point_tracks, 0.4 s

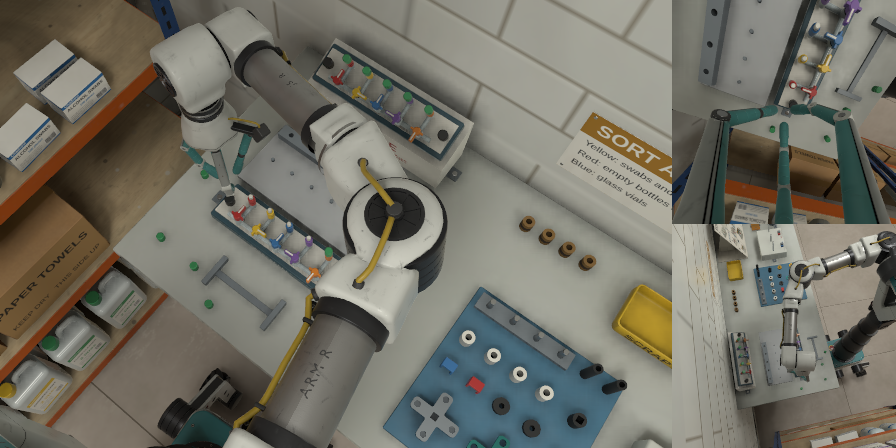R -183 -81 1026, 0 40 91, -72 63 -28, 23, tips 0 -18 200, 16 9 200, -15 9 200. Base. Camera 1006, 0 -38 -92
0: (213.4, 137.2, 0.917)
1: (236.4, 167.3, 1.032)
2: (216.9, 182.8, 1.020)
3: (0.000, -0.018, 0.200)
4: (0.016, 0.009, 0.200)
5: (-0.015, 0.009, 0.200)
base: (0.000, 0.000, 0.000)

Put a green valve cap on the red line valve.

0: (184.2, 129.4, 0.977)
1: (209.7, 158.8, 1.093)
2: (189.7, 172.1, 1.082)
3: (0.000, -0.017, 0.199)
4: (0.015, 0.009, 0.200)
